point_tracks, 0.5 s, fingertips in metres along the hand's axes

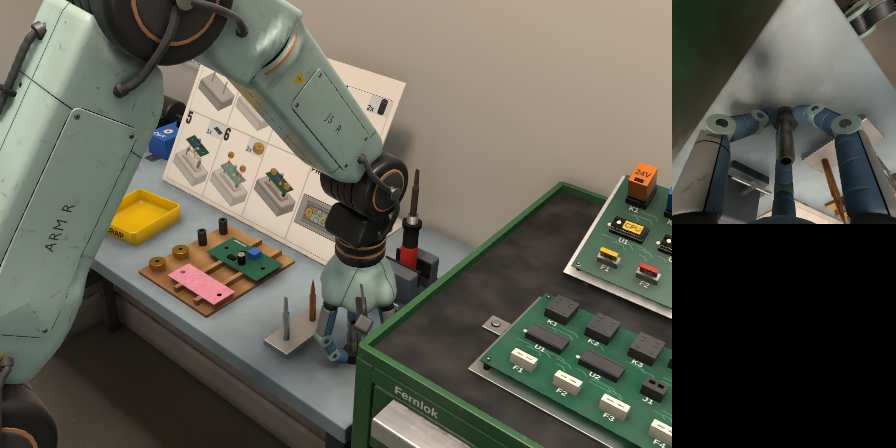R 24 161 913, -3 84 54, -88 -28 39, 19, tips 0 -16 146, 16 9 146, -15 8 146. Base. Camera 641, 3 -84 -54
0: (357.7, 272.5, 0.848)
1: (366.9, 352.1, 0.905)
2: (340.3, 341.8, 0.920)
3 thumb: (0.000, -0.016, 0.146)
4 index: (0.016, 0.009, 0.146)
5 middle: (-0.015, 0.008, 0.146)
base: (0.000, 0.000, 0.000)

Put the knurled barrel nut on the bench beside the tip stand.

0: (358.6, 256.1, 0.835)
1: (371.2, 339.0, 0.891)
2: (337.7, 326.6, 0.909)
3 thumb: (0.000, -0.021, 0.146)
4 index: (0.020, 0.011, 0.147)
5 middle: (-0.019, 0.010, 0.146)
